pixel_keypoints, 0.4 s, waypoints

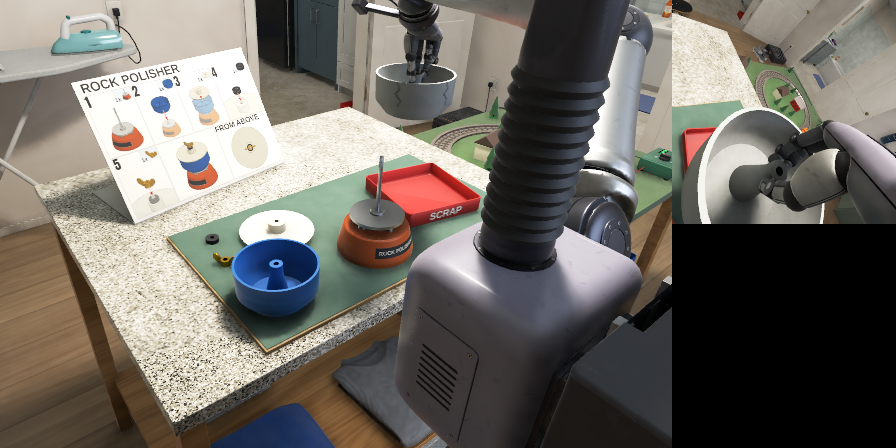R 144 -267 921, -3 85 53, 51 -45 73, 14, tips 13 24 105, 20 51 106, 5 51 105, -9 36 47. Base. Camera 1471, 3 -84 -54

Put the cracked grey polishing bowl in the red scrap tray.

R596283665587369661590365648t502517495i498490496m500493497r500499500 B500500500
